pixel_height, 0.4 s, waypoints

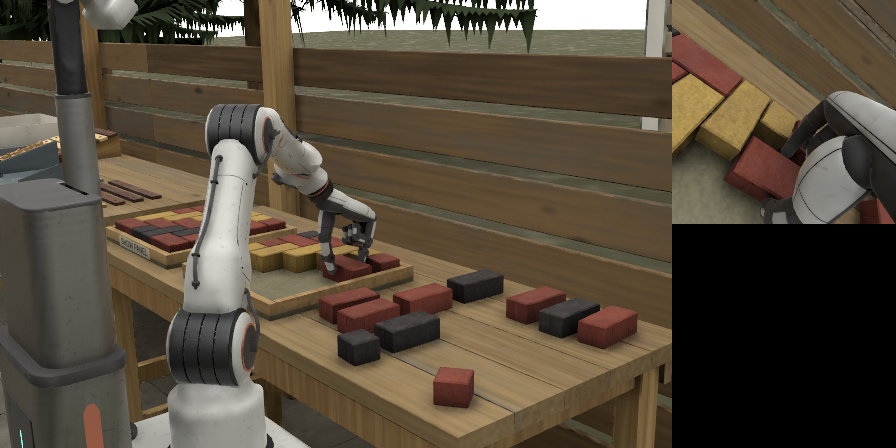R 6 571 1888, 1 100 0, 80 -1 60, 41, tips 19 23 177, 20 107 178, 9 64 90, -15 61 80, -32 60 73. Base. Camera 630, -1 25 97, 100 3 0

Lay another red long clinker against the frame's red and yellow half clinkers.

R346257067515500480496t502503500i501500500m500498514r501495510l502495509 B500500500
